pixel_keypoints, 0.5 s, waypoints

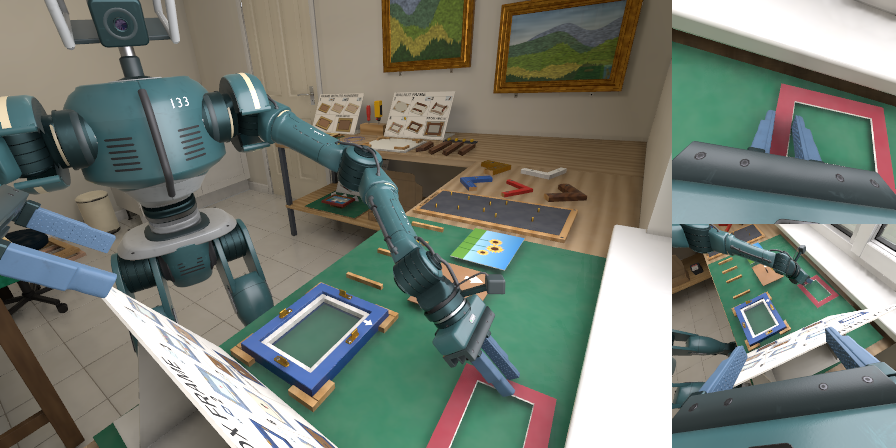R -231 33 342, 71 40 58, 52 25 -82, 110. L 261 237 538, 63 77 -10, -58 39 -72, 25. Base. Camera 496, -9 -90 -42

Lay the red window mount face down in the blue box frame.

R116470500 L581556511627658514636636508 B500500500
